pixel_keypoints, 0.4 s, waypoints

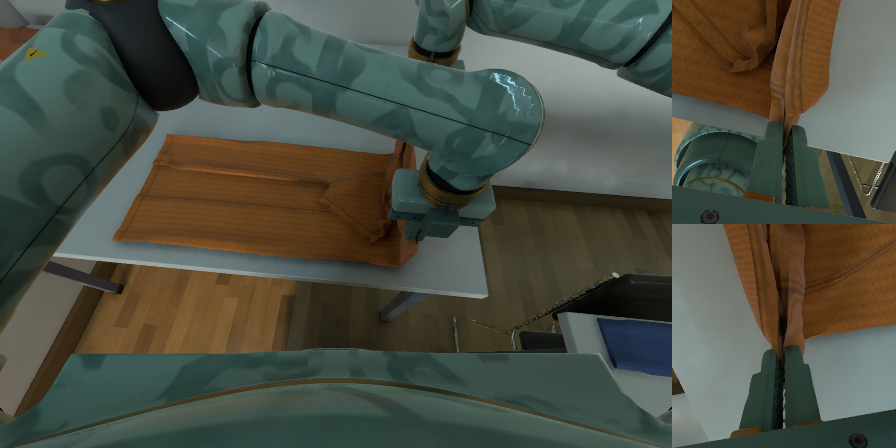R 137 -177 491, 1 46 89, -100 -8 5, 4. L 123 13 405, -1 46 89, 100 9 -3, 5. Base. Head 0 63. Camera 472, 0 -45 -89

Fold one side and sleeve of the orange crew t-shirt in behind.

R592264504577359503567358503 L608443503585511503573509502 B500502499
